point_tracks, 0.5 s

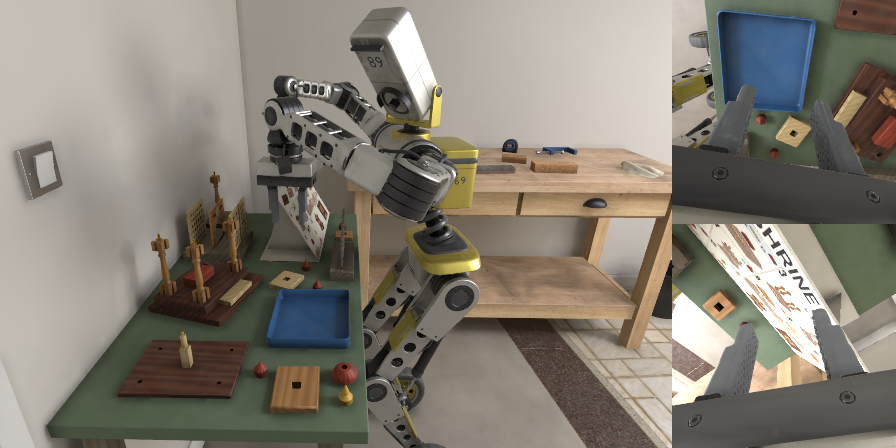R -156 -241 1408, 0 92 39, -90 -17 40, 46. L -97 -14 876, 0 92 38, -99 -6 15, 46. Base. Camera 633, 0 -92 -39
0: (286.4, 113.7, 1.360)
1: (296.7, 151.5, 1.394)
2: (279.6, 149.5, 1.421)
10: (285.3, 159.3, 0.830)
11: (272.5, 215.3, 0.881)
12: (303.6, 217.1, 0.871)
base: (0.000, 0.000, 0.000)

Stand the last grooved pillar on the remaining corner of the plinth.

0: (286.6, 113.7, 1.361)
1: (296.9, 151.5, 1.395)
2: (279.8, 149.5, 1.421)
10: (285.4, 159.4, 0.830)
11: (272.6, 215.3, 0.881)
12: (303.7, 217.2, 0.871)
base: (-0.035, 0.004, -0.261)
